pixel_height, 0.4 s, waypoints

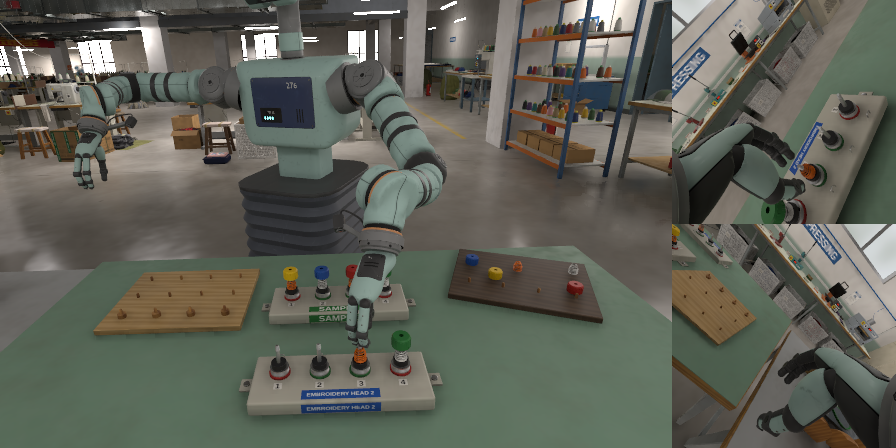R -591 254 959, -1 100 0, -8 0 -100, 50, tips 12 8 105, 20 71 106, 5 70 106. L 28 365 488, 0 100 0, 30 0 95, 26, tips 13 -19 105, 21 -57 106, 5 -58 105. Base. Camera 457, -1 37 93, 100 3 0

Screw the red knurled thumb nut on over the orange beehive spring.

R095179203500500500501t500500500i501500500m500500500 L408301112500476500524t500511500i499486500m500487500 B500500500
